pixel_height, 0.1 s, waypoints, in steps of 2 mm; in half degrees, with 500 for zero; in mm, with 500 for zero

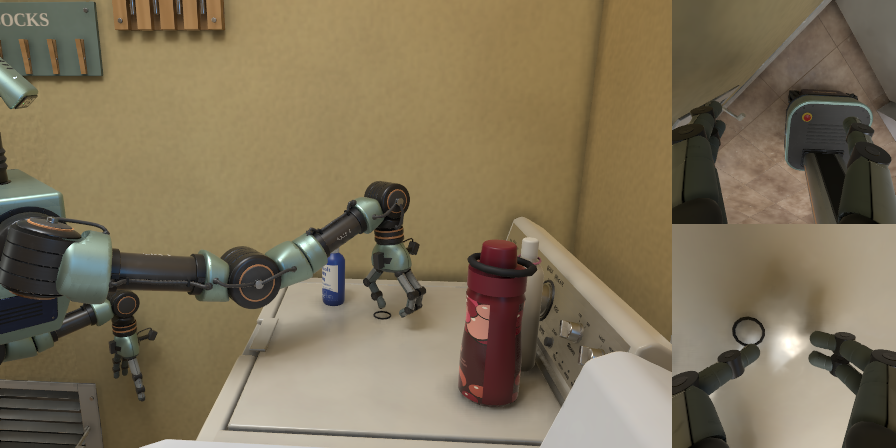R 122 463 1042, 9 100 -4, 70 -9 -71, 49, tips 0 -33 134, 12 33 135, -12 33 135. L -544 780 1277, 0 100 0, 65 0 -76, 126, tips 0 75 145, 12 -74 147, -12 -74 147. Camera 1413, 0 26 97, 100 0 0

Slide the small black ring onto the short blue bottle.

R389304477501485504502t500496501i500498495m500498495 L130382317
